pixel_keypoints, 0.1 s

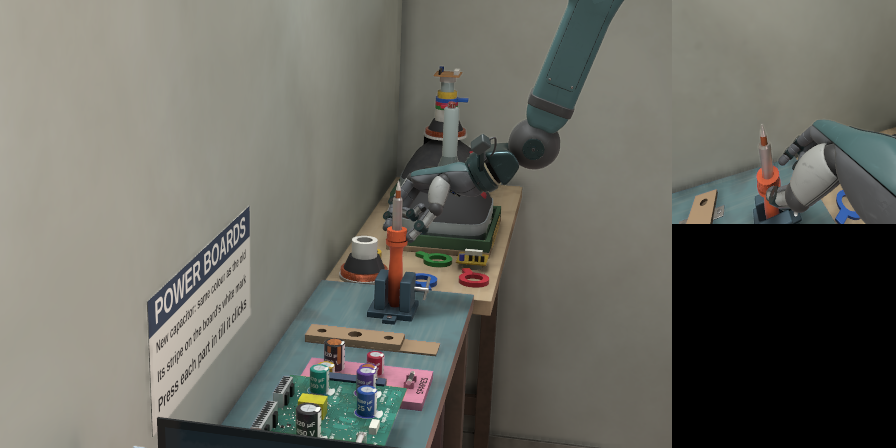R 97 5 1699, -58 80 -15, -61 -30 73, 19, tips 11 22 124, 15 69 125, 6 43 74. Camera 657, 2 -95 -31

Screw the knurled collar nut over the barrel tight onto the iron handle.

R600410496565512498550501496t505503501i500500500m500500500
